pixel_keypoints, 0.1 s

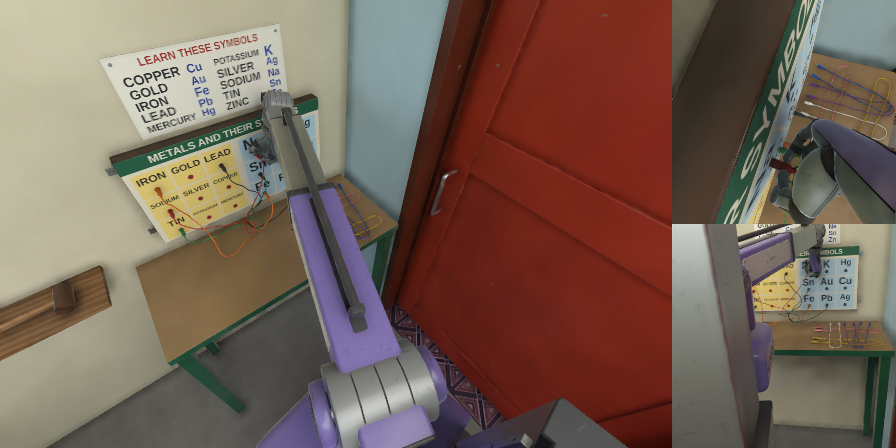R -258 -215 971, -81 42 41, 54 25 80, 0, tips 16 34 105, 19 60 104, 7 32 70, -8 29 65, -18 31 57. Base. Camera 855, 0 -67 -74

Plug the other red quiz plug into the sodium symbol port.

R447370500416396496423402504t500494500i498507502m500502511r500501506l500500507
